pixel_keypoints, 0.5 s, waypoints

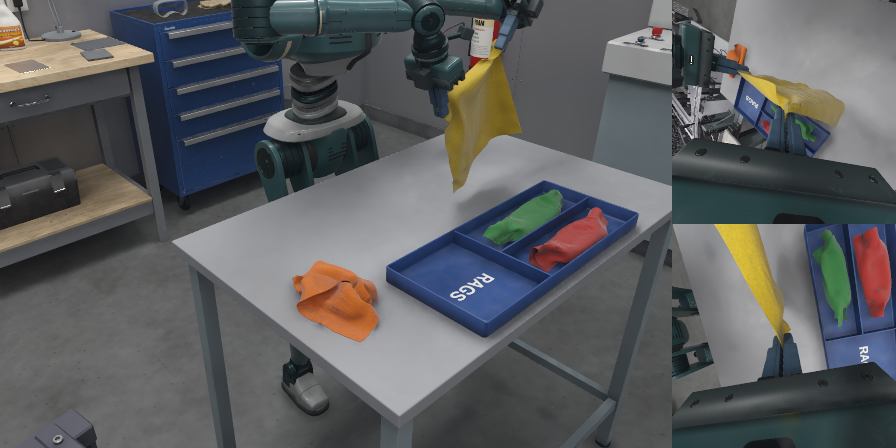R 214 -232 1247, 26 70 66, 67 36 -65, 2. L 358 -388 1330, -41 91 6, 48 16 86, 2. Base. Camera 665, -2 -87 -49

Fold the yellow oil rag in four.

R596230495595314487601317490 L686170512664246505662241511 B500500500
